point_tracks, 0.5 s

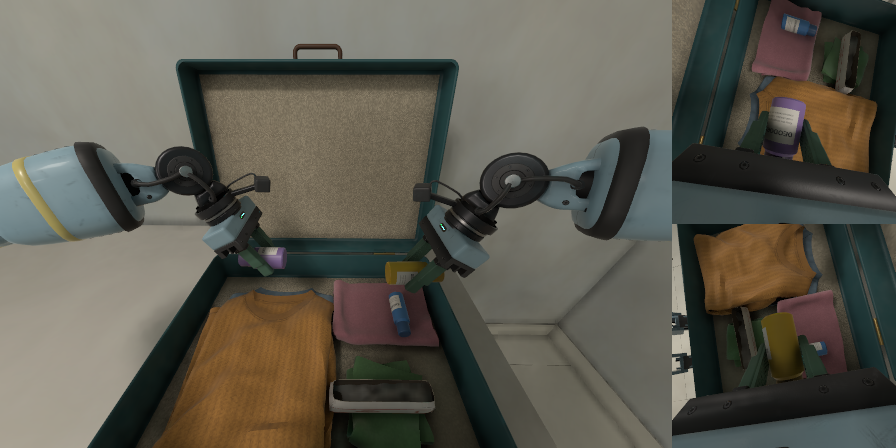R 133 92 404, -49 72 49, 1 -56 83, 39. L -132 72 446, 47 73 50, -1 57 -82, 41. Base. Head 0 34. Camera 521, 0 -82 -57
0: (460.0, 226.7, 0.345)
1: (413.5, 287.1, 0.379)
2: (404.7, 262.3, 0.428)
10: (225.4, 213.8, 0.386)
11: (264.4, 270.4, 0.420)
12: (272.1, 248.9, 0.471)
base: (0.000, 0.000, 0.000)
head: (0.000, 0.600)

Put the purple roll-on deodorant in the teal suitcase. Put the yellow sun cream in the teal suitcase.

0: (447.0, 238.3, 0.363)
1: (403.3, 293.6, 0.399)
2: (396.6, 271.3, 0.444)
10: (225.6, 213.7, 0.386)
11: (264.9, 269.2, 0.422)
12: (272.0, 249.7, 0.468)
